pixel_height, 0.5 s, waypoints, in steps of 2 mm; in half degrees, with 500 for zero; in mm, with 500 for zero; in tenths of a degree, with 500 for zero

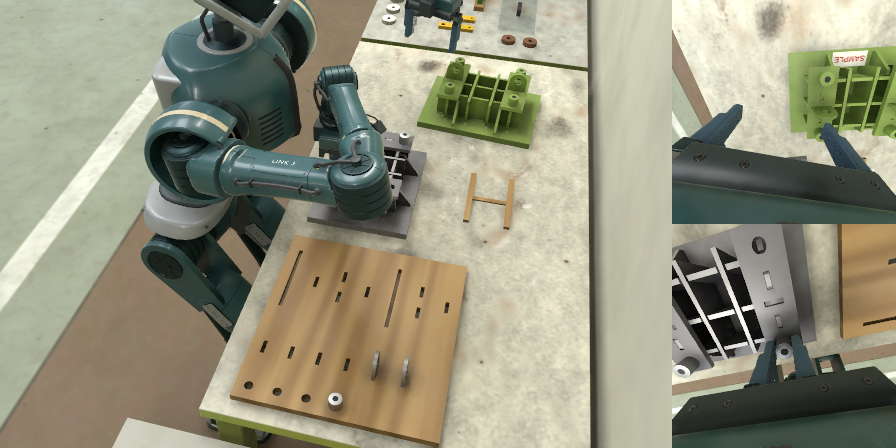R 5 921 1065, 0 100 0, -25 0 -97, 22. L 227 856 1466, 0 100 1, 81 1 -58, 110. Base. Camera 1875, 0 71 70, 100 0 0

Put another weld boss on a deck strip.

R336170475501500500478 L429038509500501500500 B500500500
